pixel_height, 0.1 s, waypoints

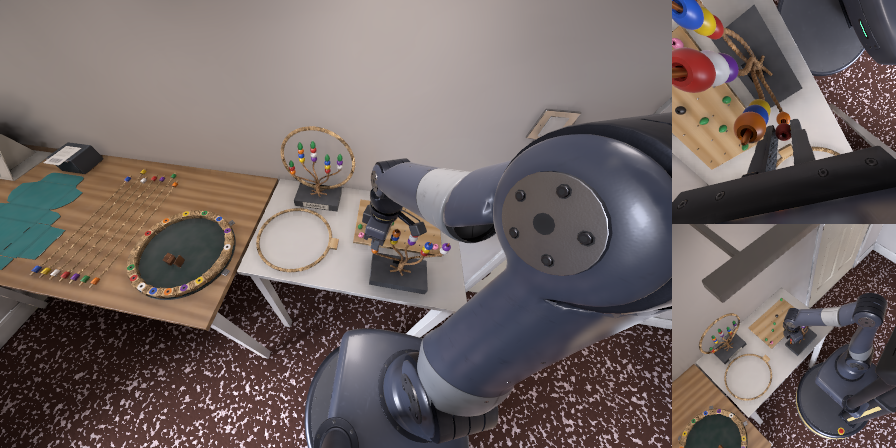R 110 541 339, 0 100 -1, -44 -1 -90, 19. Base. Camera 714, 0 81 59, 100 0 0

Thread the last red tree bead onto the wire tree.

R375244155500500500490 B500500499
